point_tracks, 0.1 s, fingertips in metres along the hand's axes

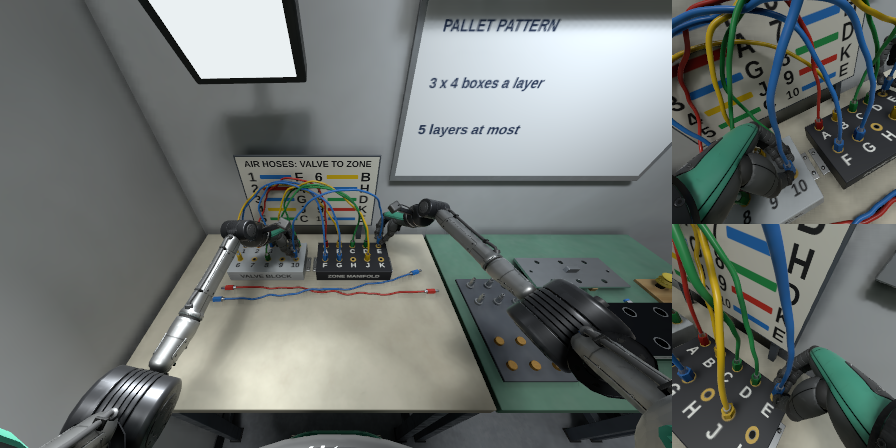R 152 48 761, -34 78 53, -22 -61 76, 7, tips 15 34 125, 25 57 126, 7 56 125, -10 43 56, -22 42 51. L -136 86 713, 35 73 59, -8 65 -76, 7, tips 13 -35 124, 24 -57 126, 6 -56 125, -10 -42 56, -22 -42 51. Base. Head 0 40. Camera 616, 0 -76 -65
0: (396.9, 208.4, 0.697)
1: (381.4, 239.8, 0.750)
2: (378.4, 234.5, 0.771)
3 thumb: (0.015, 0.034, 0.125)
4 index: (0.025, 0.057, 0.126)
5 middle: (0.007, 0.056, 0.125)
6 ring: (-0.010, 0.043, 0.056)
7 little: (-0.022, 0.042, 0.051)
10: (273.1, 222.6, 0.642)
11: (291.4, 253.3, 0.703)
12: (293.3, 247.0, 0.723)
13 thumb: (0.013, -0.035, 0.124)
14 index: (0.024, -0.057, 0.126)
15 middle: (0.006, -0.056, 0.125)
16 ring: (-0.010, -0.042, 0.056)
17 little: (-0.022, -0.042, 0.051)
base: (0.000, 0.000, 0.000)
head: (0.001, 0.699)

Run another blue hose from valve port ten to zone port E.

0: (396.5, 209.7, 0.701)
1: (380.7, 240.2, 0.757)
2: (378.6, 236.3, 0.772)
3 thumb: (0.019, 0.046, 0.122)
4 index: (0.022, 0.048, 0.122)
5 middle: (0.006, 0.055, 0.124)
6 ring: (-0.010, 0.043, 0.057)
10: (273.5, 223.4, 0.646)
11: (291.8, 253.3, 0.708)
12: (293.3, 248.7, 0.723)
13 thumb: (0.016, -0.047, 0.121)
14 index: (0.022, -0.050, 0.123)
15 middle: (0.006, -0.051, 0.123)
16 ring: (-0.010, -0.043, 0.056)
17 little: (-0.021, -0.041, 0.052)
